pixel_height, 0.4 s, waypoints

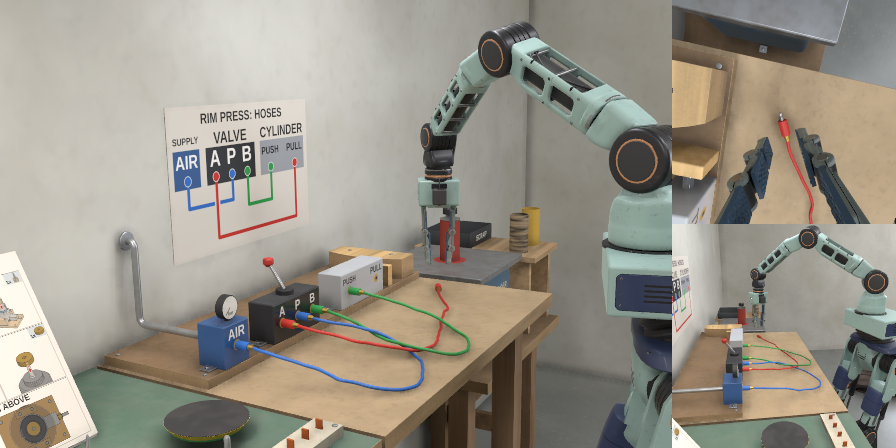R 233 421 1806, 0 100 1, 100 0 -7, 34. Base. Camera 511, 0 19 98, 100 2 0

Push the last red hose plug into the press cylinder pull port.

R437281023501500500500 B500500500
